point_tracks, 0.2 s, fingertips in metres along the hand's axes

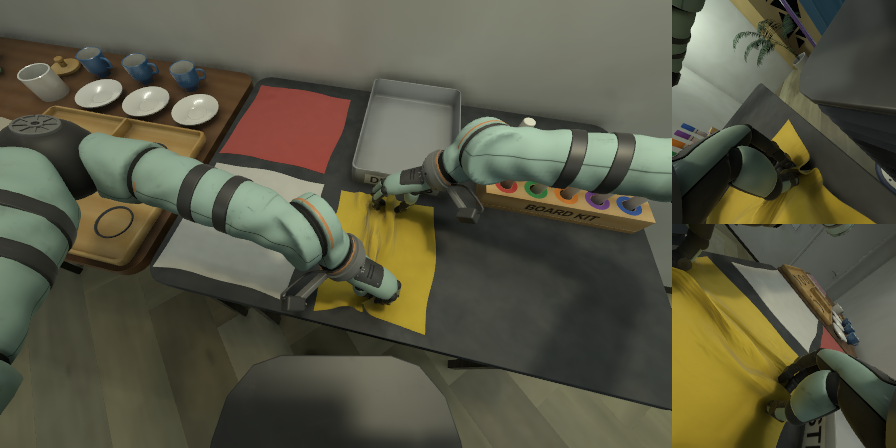R 112 -33 536, 0 45 89, -97 -23 11, 22, tips 13 29 105, 18 68 105, 4 60 105. L 63 120 453, 5 46 89, -97 -20 16, 0, tips 12 -34 103, 17 -46 105, 4 -45 104. Base. Head 0 49. Camera 468, 0 -48 -88
0: (405.7, 168.4, 0.429)
1: (402.2, 208.8, 0.534)
2: (381.0, 204.1, 0.538)
3 thumb: (0.013, 0.029, 0.105)
4 index: (0.018, 0.068, 0.105)
5 middle: (0.004, 0.060, 0.105)
10: (379.2, 273.8, 0.347)
11: (366.8, 293.6, 0.454)
12: (378.6, 296.6, 0.451)
13 thumb: (0.012, -0.034, 0.103)
14 index: (0.017, -0.046, 0.105)
15 middle: (0.004, -0.045, 0.104)
base: (0.000, 0.000, 0.000)
head: (0.002, 0.851)

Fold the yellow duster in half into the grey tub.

0: (405.3, 168.9, 0.430)
1: (397.0, 208.1, 0.536)
2: (385.2, 205.5, 0.539)
3 thumb: (0.013, 0.033, 0.105)
4 index: (0.018, 0.063, 0.105)
5 middle: (0.004, 0.055, 0.105)
10: (379.0, 273.8, 0.349)
11: (366.7, 293.4, 0.457)
12: (378.5, 296.4, 0.454)
13 thumb: (0.014, -0.047, 0.098)
14 index: (0.017, -0.036, 0.101)
15 middle: (0.004, -0.042, 0.103)
head: (0.003, 0.851)
